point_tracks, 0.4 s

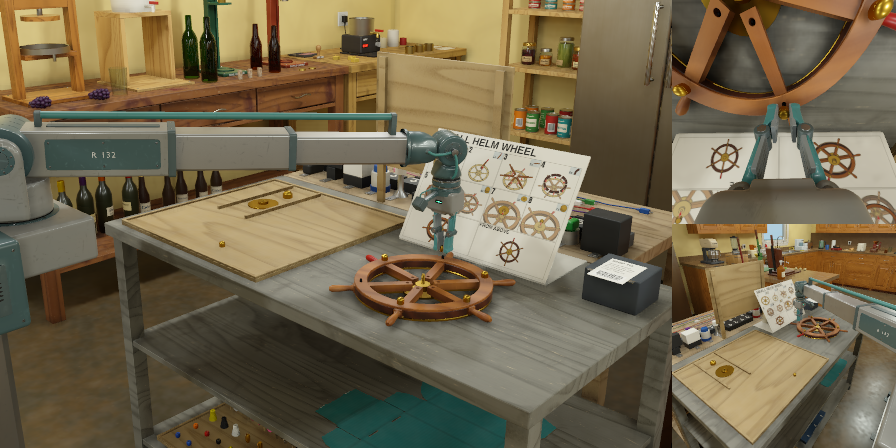R 246 47 1786, 0 94 34, -73 -23 64, 14. Camera 703, 0 -94 -33
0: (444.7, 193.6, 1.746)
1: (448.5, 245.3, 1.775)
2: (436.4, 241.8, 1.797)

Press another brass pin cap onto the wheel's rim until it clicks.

0: (444.6, 195.1, 1.747)
1: (447.3, 246.4, 1.778)
2: (437.7, 243.6, 1.796)
